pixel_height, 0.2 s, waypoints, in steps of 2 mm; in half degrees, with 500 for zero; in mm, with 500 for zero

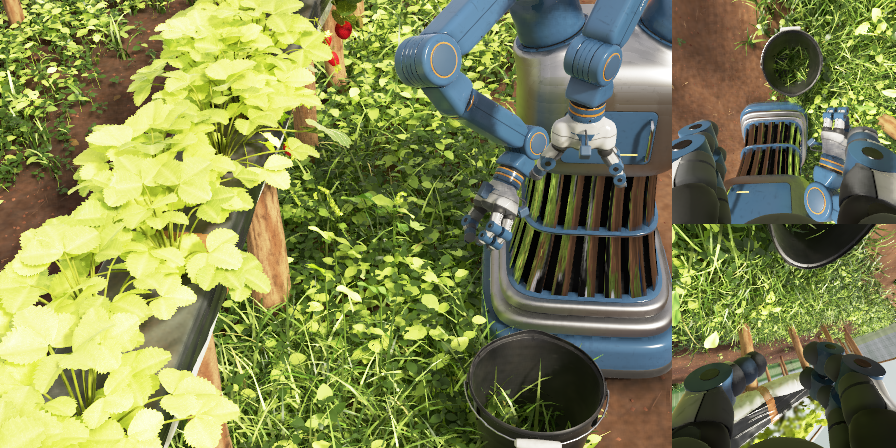R 221 1101 1367, -49 64 -60, 50 -36 -79, 32, tips 0 -28 116, 15 27 117, -15 27 118. L 373 878 1257, 0 100 0, -99 0 15, 115, tips 0 72 116, 15 -71 117, -15 -71 117. Camera 1621, -4 61 79, 100 7 0

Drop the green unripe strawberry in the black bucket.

R464218267499510507499t500500499i500499500m500500499 L578170372
